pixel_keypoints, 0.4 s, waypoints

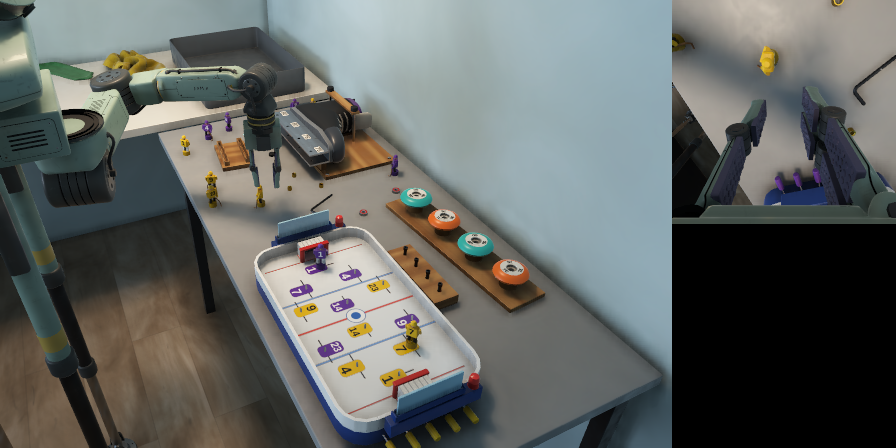R -170 -112 1427, 0 81 58, 99 -9 12, 34. Base. Camera 1608, 0 -81 -59

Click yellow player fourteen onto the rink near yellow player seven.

R419360523412426523434424522 B500500500
